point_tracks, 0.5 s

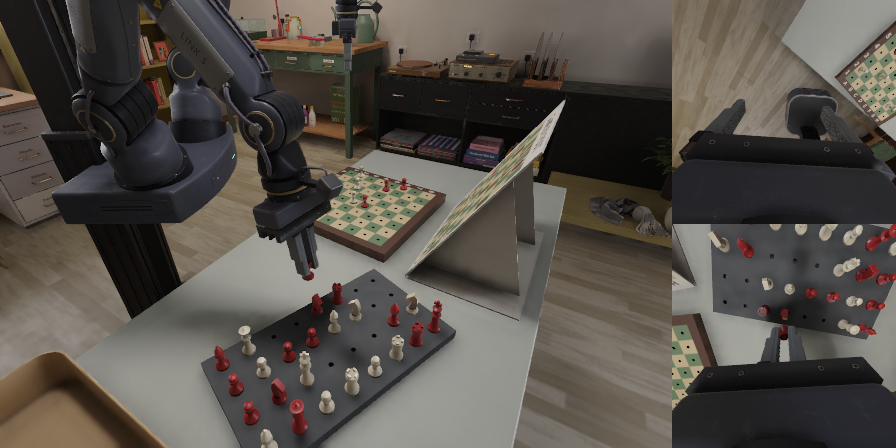R -46 63 560, 16 88 44, -61 44 -66, 11. L 35 -497 1090, 2 84 55, -2 55 -84, 110. Base. Camera 468, -2 -84 -55
0: (289.2, 193.3, 0.507)
1: (312.4, 257.9, 0.570)
2: (299.3, 268.1, 0.550)
10: (346.3, 17.0, 1.025)
11: (346.7, 65.6, 1.036)
12: (346.2, 58.6, 1.144)
base: (0.000, 0.000, 0.000)

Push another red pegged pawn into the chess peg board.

0: (332.4, 165.6, 0.597)
1: (346.5, 225.4, 0.657)
2: (339.9, 230.3, 0.644)
10: (346.3, 17.1, 1.025)
11: (346.8, 65.6, 1.036)
12: (346.3, 58.7, 1.145)
